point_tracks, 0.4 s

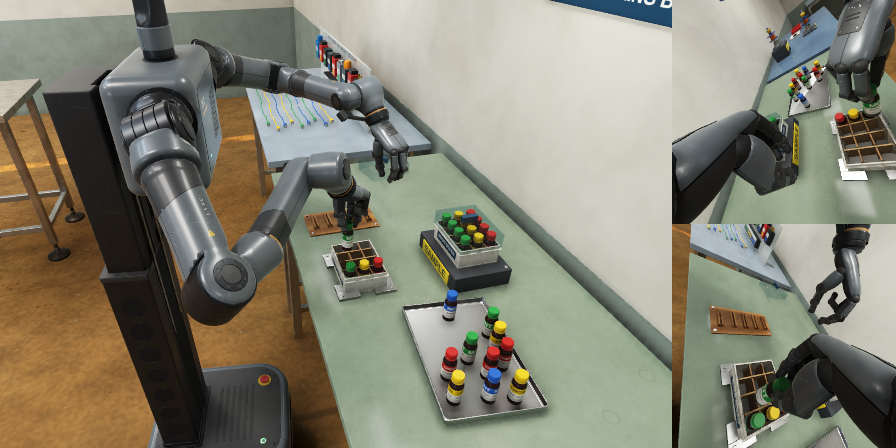R 29 -2 1106, 0 83 56, 52 -47 71, 16, tips 17 29 123, 25 62 124, 6 61 125, -14 43 56. L 136 -132 1214, 1 84 55, -66 -41 64, 21, tips 17 -29 123, 25 -66 124, 6 -65 125, -13 -40 66. Base. Camera 797, -1 -83 -56
0: (347.8, 178.4, 1.040)
1: (343.3, 225.7, 1.094)
2: (350.8, 218.7, 1.119)
3: (0.017, 0.029, 0.123)
4: (0.025, 0.062, 0.124)
5: (0.006, 0.061, 0.125)
6: (-0.014, 0.043, 0.056)
10: (388.6, 130.6, 1.148)
11: (380.7, 170.8, 1.226)
12: (391.8, 175.9, 1.201)
13: (0.017, -0.029, 0.123)
14: (0.025, -0.066, 0.124)
15: (0.006, -0.065, 0.125)
16: (-0.013, -0.040, 0.066)
base: (0.000, 0.000, 0.000)

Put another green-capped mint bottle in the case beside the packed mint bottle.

0: (347.3, 193.9, 1.063)
1: (344.3, 237.8, 1.122)
2: (348.6, 233.6, 1.137)
3: (0.017, 0.040, 0.120)
4: (0.025, 0.057, 0.123)
5: (0.006, 0.055, 0.122)
6: (-0.013, 0.042, 0.057)
10: (388.7, 130.7, 1.147)
11: (380.7, 170.8, 1.226)
12: (391.9, 176.0, 1.200)
